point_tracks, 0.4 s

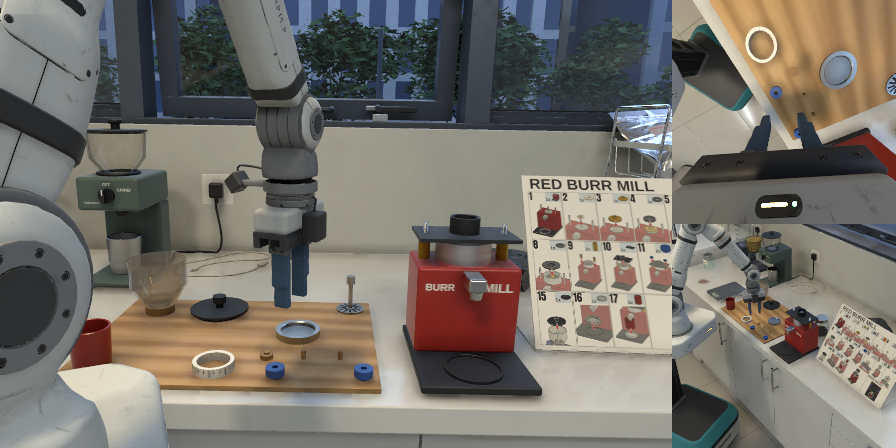R -60 92 658, -1 98 21, 39 -19 90, 38. Base. Camera 1158, 2 -98 -21
0: (289.7, 203.7, 0.632)
1: (279.8, 298.5, 0.632)
2: (300.0, 284.9, 0.684)
base: (0.000, 0.000, 0.000)

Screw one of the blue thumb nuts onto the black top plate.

0: (274.2, 248.6, 0.637)
1: (269.5, 343.5, 0.634)
2: (280.7, 325.3, 0.690)
base: (0.000, 0.000, 0.001)
